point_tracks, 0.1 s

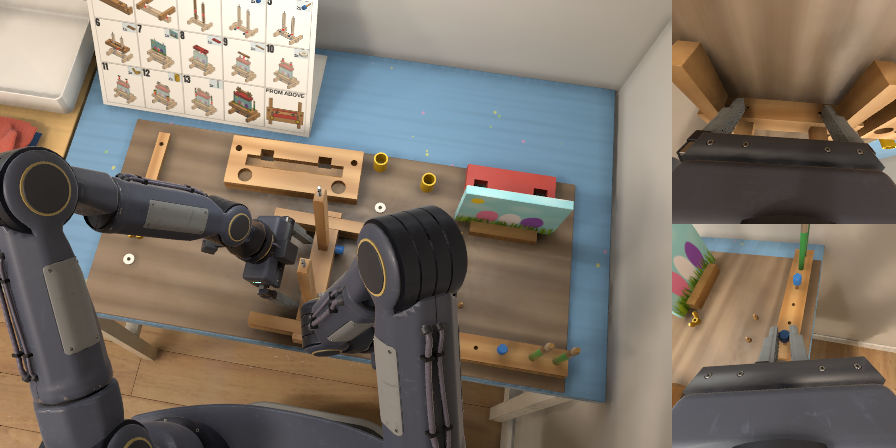R 155 182 1090, 77 16 62, 9 93 -35, 14. L -66 83 1173, 47 39 79, 19 -92 34, 110. Base. Camera 1166, -1 -35 -94
0: (376.4, 329.9, 1.015)
1: (428.4, 323.9, 1.096)
2: (431.4, 344.7, 1.084)
10: (259.4, 245.3, 1.077)
11: (305.0, 235.9, 1.195)
12: (289.4, 305.6, 1.151)
base: (0.000, 0.000, 0.000)

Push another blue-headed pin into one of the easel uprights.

0: (379.0, 324.0, 0.983)
1: (430.8, 323.9, 1.065)
2: (432.4, 336.5, 1.057)
10: (259.5, 245.5, 1.077)
11: (305.1, 236.0, 1.194)
12: (289.4, 305.8, 1.150)
